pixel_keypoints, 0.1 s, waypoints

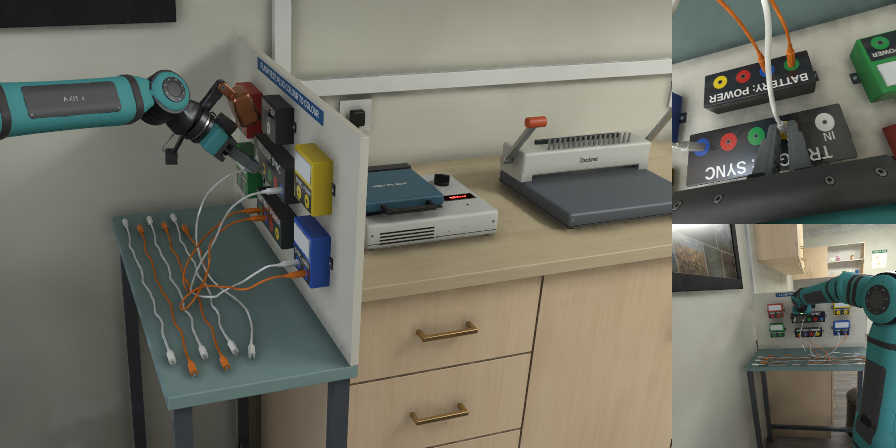R -164 -115 1694, 70 51 50, -34 -38 86, 10. Base. Camera 797, 3 -92 -40

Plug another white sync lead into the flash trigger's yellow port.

R372360502421413505418408500 B501500500
